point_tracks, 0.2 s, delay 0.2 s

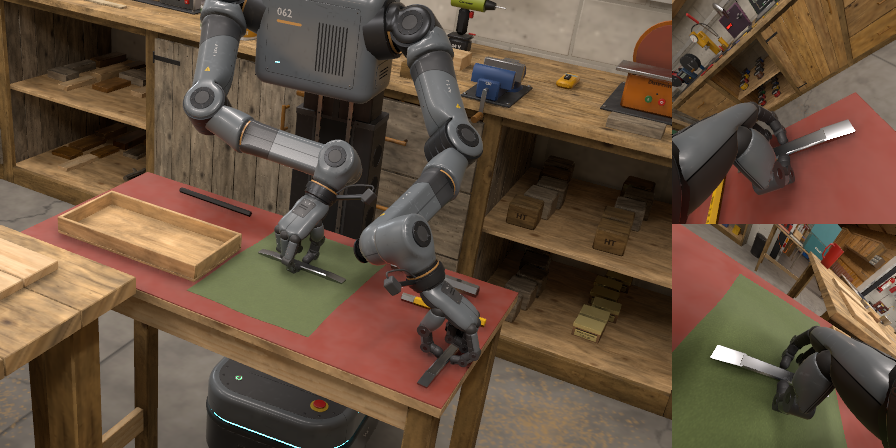R -72 84 1627, -10 90 43, -69 25 -68, 9, tips 17 27 108, 25 60 110, 6 45 64, -14 43 57. L 185 226 1402, -11 90 43, -95 -22 21, 5, tips 17 -31 107, 25 -60 109, 6 -45 64, -13 -42 57. Base. Camera 803, 10 -89 -44
0: (302.6, 210.6, 1.575)
1: (303.0, 264.4, 1.637)
2: (292.2, 268.7, 1.617)
3: (0.017, 0.027, 0.108)
4: (0.025, 0.060, 0.110)
5: (0.006, 0.045, 0.064)
6: (-0.014, 0.043, 0.057)
10: (458.5, 296.8, 1.351)
11: (438.5, 356.5, 1.405)
12: (453.3, 360.3, 1.400)
13: (0.017, -0.031, 0.107)
14: (0.025, -0.060, 0.109)
15: (0.006, -0.045, 0.064)
16: (-0.013, -0.042, 0.057)
base: (0.000, 0.000, 0.000)

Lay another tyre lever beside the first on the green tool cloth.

0: (302.6, 210.7, 1.575)
1: (304.1, 264.1, 1.639)
2: (291.1, 269.2, 1.615)
3: (0.017, 0.026, 0.107)
4: (0.026, 0.068, 0.109)
5: (0.006, 0.045, 0.070)
6: (-0.014, 0.042, 0.062)
10: (458.6, 297.0, 1.351)
11: (440.1, 357.1, 1.404)
12: (451.8, 360.1, 1.400)
13: (0.019, -0.037, 0.105)
14: (0.025, -0.053, 0.105)
16: (-0.013, -0.041, 0.057)
